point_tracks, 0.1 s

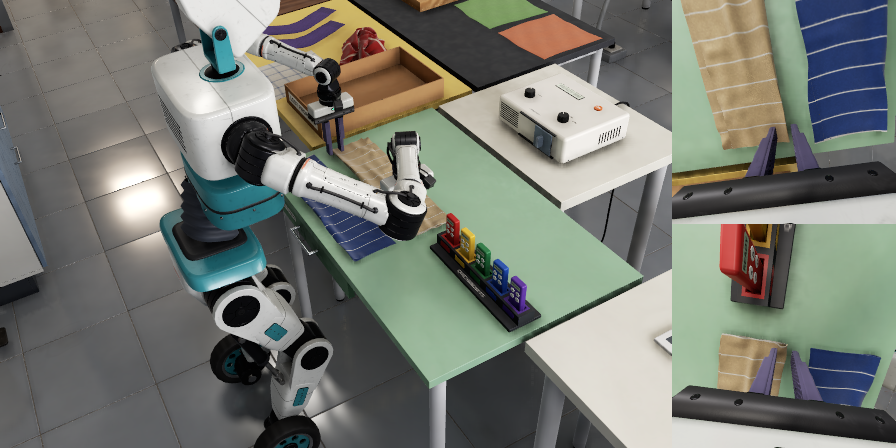R 189 6 1872, 9 76 65, -89 36 -29, 26. L -2 -229 2173, 9 76 65, -89 35 -29, 26. Base. Camera 1999, -9 -76 -65
0: (406.1, 189.2, 1.794)
1: (414.8, 222.2, 1.879)
2: (399.7, 228.5, 1.866)
10: (330.5, 113.4, 2.096)
11: (327.4, 149.8, 2.166)
12: (341.0, 144.9, 2.180)
base: (0.000, 0.000, 0.000)

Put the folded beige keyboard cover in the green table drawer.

0: (405.4, 175.3, 1.774)
1: (415.5, 208.4, 1.861)
2: (397.6, 216.4, 1.843)
10: (328.4, 100.8, 2.068)
11: (325.5, 138.2, 2.138)
12: (339.0, 133.0, 2.153)
